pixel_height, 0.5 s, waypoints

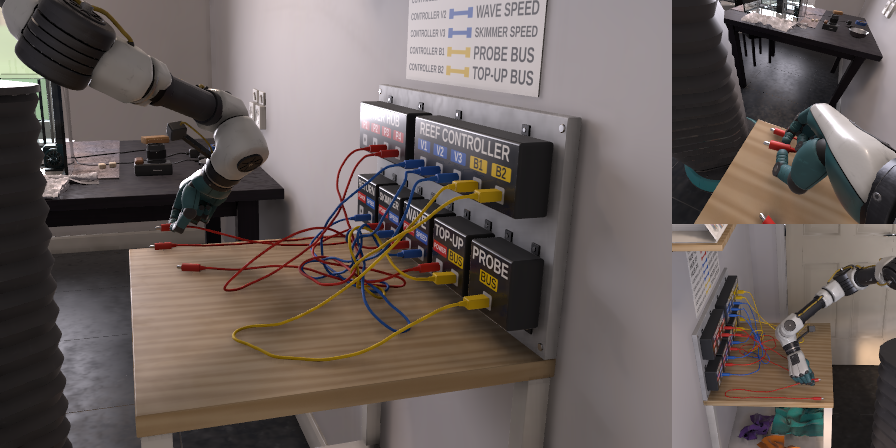R -284 328 1152, -46 87 -16, -32 0 95, 1, tips 18 34 107, 19 56 108, 7 44 63, -10 40 58, -21 40 52. Base. Camera 373, 0 26 97, 100 -1 0

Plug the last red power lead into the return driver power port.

R182219062494516504499t500507497i501493496m500501500r499501499l500501499 B500500500
